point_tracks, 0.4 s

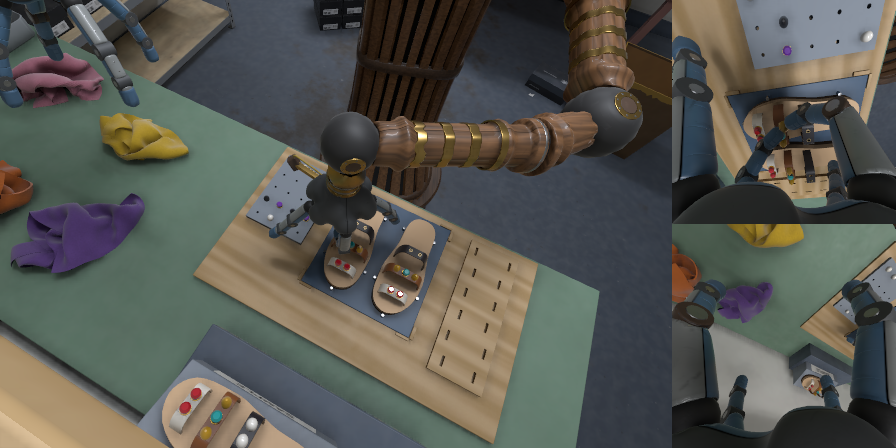R -402 -248 520, -8 65 75, 81 49 -33, 195, tips 0 -110 179, 109 0 179, 0 109 179, -109 0 179. L 2 7 694, -6 41 91, -15 -90 40, 10, tips 0 15 162, 134 0 168, 0 -15 162, -129 0 170. Camera 743, 6 -42 -91
0: (43.1, -19.6, 0.429)
1: (53.3, 50.3, 0.555)
2: (127.3, 93.9, 0.485)
3: (0.000, -0.110, 0.179)
4: (0.109, 0.000, 0.179)
5: (0.000, 0.109, 0.179)
6: (-0.109, 0.000, 0.179)
10: (340.0, 199.6, 0.584)
11: (334.9, 219.9, 0.700)
12: (337.0, 232.5, 0.687)
13: (0.000, 0.015, 0.162)
14: (0.134, 0.000, 0.168)
15: (0.000, -0.015, 0.162)
16: (-0.129, 0.000, 0.170)

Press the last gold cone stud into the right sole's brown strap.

0: (43.1, -19.5, 0.430)
1: (53.4, 50.3, 0.556)
2: (127.3, 94.0, 0.485)
10: (348.4, 210.1, 0.580)
11: (342.7, 231.0, 0.693)
12: (343.6, 239.5, 0.684)
13: (0.000, 0.014, 0.161)
14: (0.137, 0.000, 0.165)
15: (0.000, -0.013, 0.161)
